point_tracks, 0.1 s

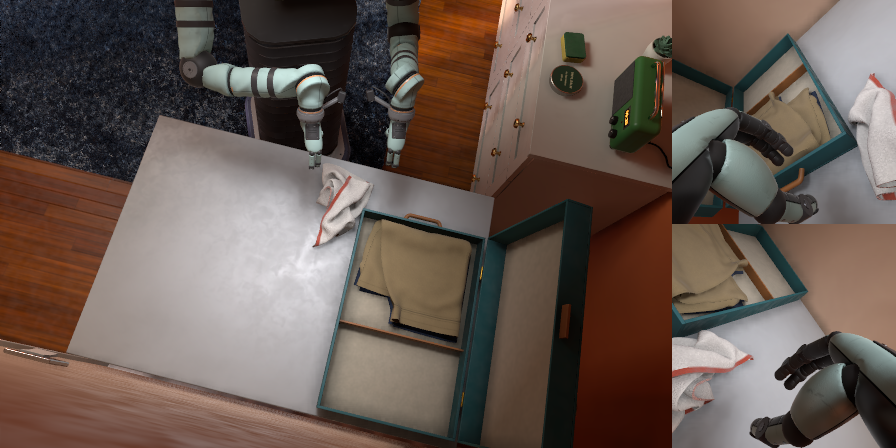R -55 -180 1404, -6 31 95, 2 95 -31, 40, tips 13 13 105, 18 66 106, 4 66 105. L 140 -185 1418, -7 31 95, -2 -95 31, 41, tips 13 -12 104, 18 -66 105, 4 -66 105. Base. Camera 1495, 7 -31 -95
0: (315.0, 131.7, 1.290)
1: (313.8, 143.1, 1.413)
2: (313.9, 164.3, 1.395)
3: (0.013, 0.013, 0.105)
4: (0.018, 0.066, 0.106)
5: (0.004, 0.066, 0.105)
10: (396.7, 130.6, 1.305)
11: (388.1, 141.8, 1.428)
12: (389.2, 162.9, 1.409)
13: (0.013, -0.012, 0.104)
14: (0.018, -0.066, 0.105)
15: (0.004, -0.066, 0.105)
base: (0.000, 0.000, 0.000)

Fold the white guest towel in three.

0: (315.0, 131.5, 1.290)
1: (313.9, 142.9, 1.413)
2: (314.0, 164.0, 1.395)
3: (0.012, 0.012, 0.105)
5: (0.003, 0.067, 0.105)
10: (396.7, 130.4, 1.305)
11: (388.1, 141.7, 1.428)
12: (389.3, 162.6, 1.409)
base: (0.014, -0.031, 0.071)
